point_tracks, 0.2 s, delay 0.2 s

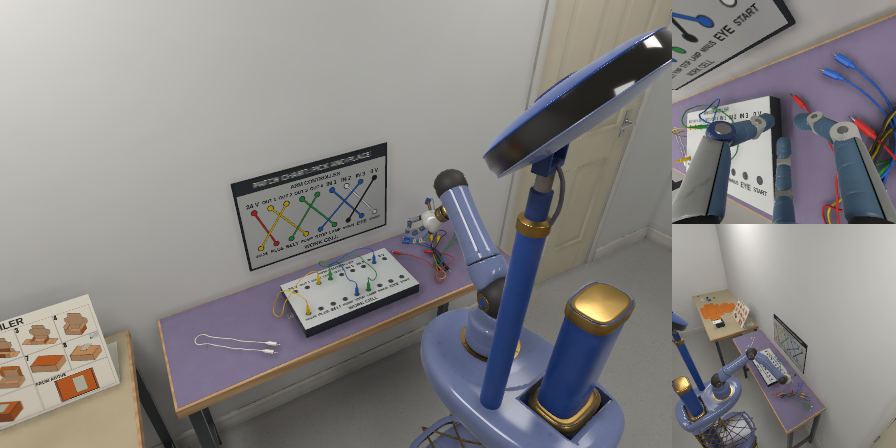R 303 41 1726, -57 47 67, 76 61 22, 27, tips 0 -21 146, 18 11 146, -19 11 147. Base. Camera 1157, -6 -82 -57
0: (433.1, 218.8, 1.645)
1: (407.0, 229.6, 1.721)
2: (415.5, 236.8, 1.731)
3: (0.000, -0.021, 0.146)
4: (0.018, 0.011, 0.146)
5: (-0.019, 0.011, 0.147)
base: (0.000, 0.000, 0.000)

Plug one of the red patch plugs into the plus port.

0: (432.3, 233.6, 1.693)
1: (405.7, 240.9, 1.768)
2: (412.8, 249.3, 1.776)
4: (0.018, 0.011, 0.147)
5: (-0.019, 0.010, 0.146)
